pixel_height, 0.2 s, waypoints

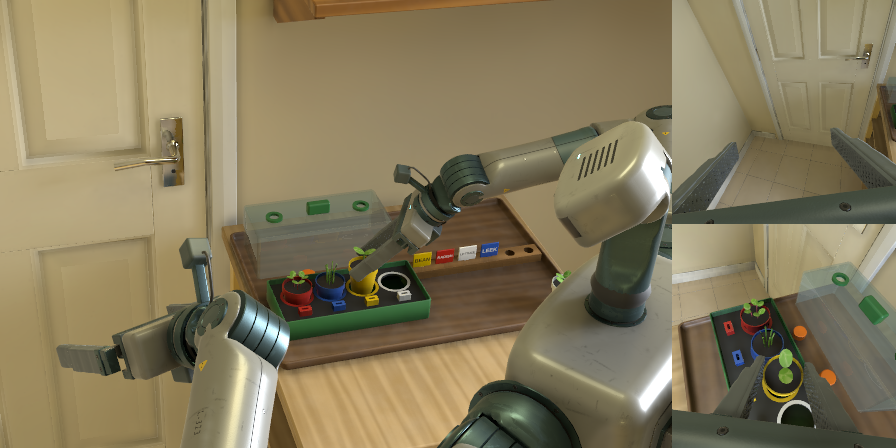R 100 1156 1607, -61 78 14, 22 0 98, 53. L -200 806 967, -56 54 63, 77 6 63, 128. Base. Camera 1248, 3 56 83, 100 -5 0

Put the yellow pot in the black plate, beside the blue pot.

R361270073501500500498 L123334442 B500500500
